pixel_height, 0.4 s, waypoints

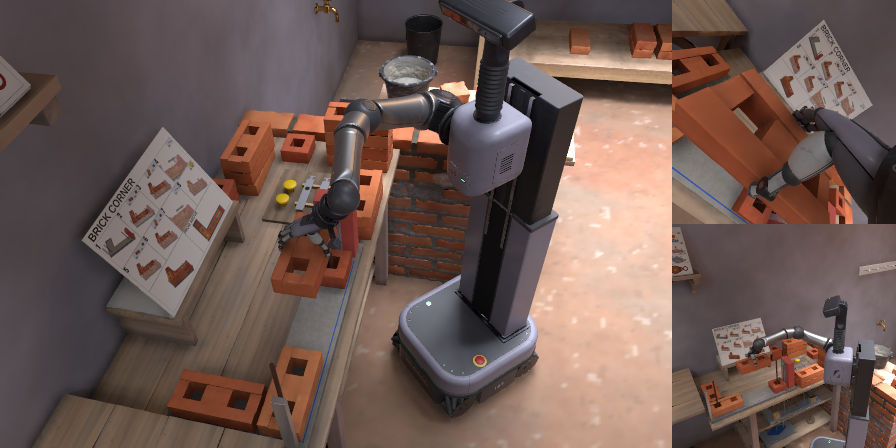R -139 1021 893, 0 100 0, -97 0 24, 81, tips 13 -12 102, 18 98 98, 3 98 100, -10 98 97. Base. Camera 1344, -5 72 69, 100 7 0

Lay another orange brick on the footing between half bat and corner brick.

R309278220500500501500t498529503i500487504m500489502r500494502
